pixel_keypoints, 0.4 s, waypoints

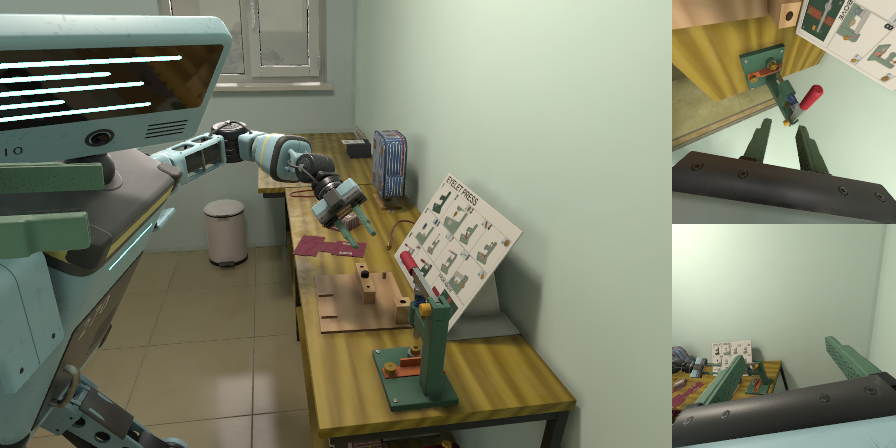R -178 -17 322, 93 -7 36, 36 35 -87, 110. L 55 27 993, 50 74 -44, 78 -61 -14, 35. Base. Camera 1431, 1 -92 -40

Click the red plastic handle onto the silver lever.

R088478500 L488456496526505496506528496 B500500500
